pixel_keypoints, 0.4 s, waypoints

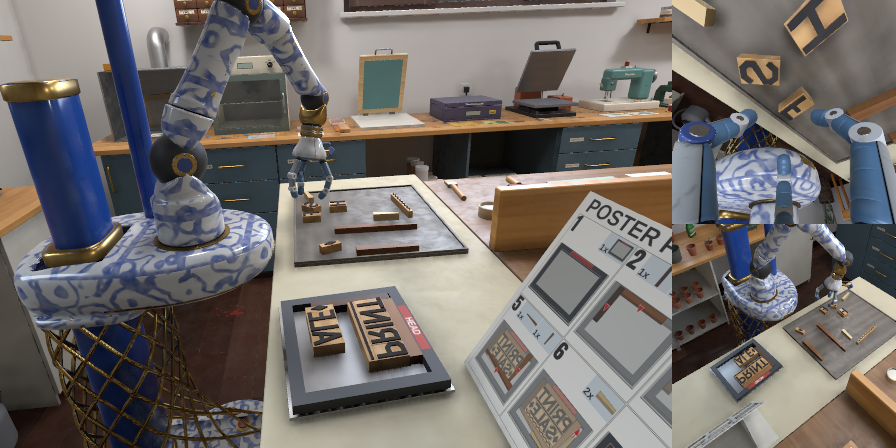R -83 -87 1163, -10 98 18, 39 21 -90, 69, tips 0 -43 147, 37 21 147, -37 21 147. Base. Camera 452, -4 -92 -39

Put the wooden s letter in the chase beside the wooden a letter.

R473387539465446539473454541t500500500i500500500m500500500
